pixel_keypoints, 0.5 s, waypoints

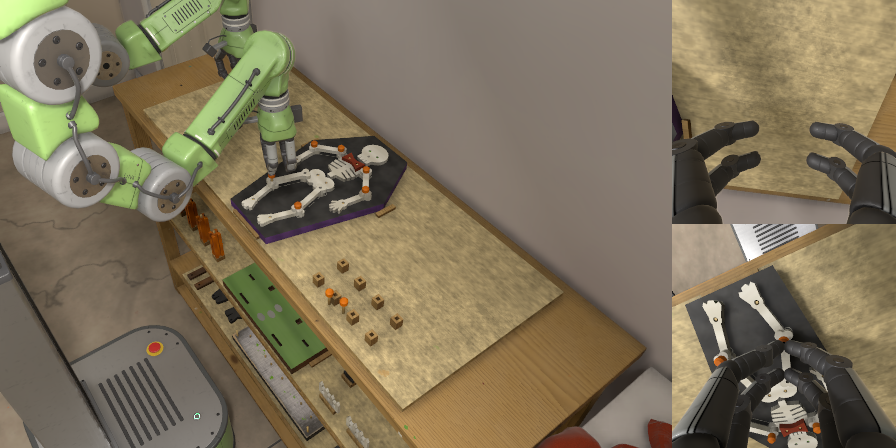R -116 -120 1235, 0 71 71, -30 -68 68, 0, tips 19 -7 146, 18 8 147, -18 7 148, -18 -7 148. L -216 -325 1404, -1 69 72, -70 -52 49, 50, tips 18 33 132, 18 -33 132, -18 -33 132, -18 33 132. Base. Camera 893, 2 -69 -72

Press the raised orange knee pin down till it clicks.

R439350511444427508442415511t500506498i500491496m500489495r500511495 L402222500397282501418302499t500500500i500500500m500500500r500500500 B500500500
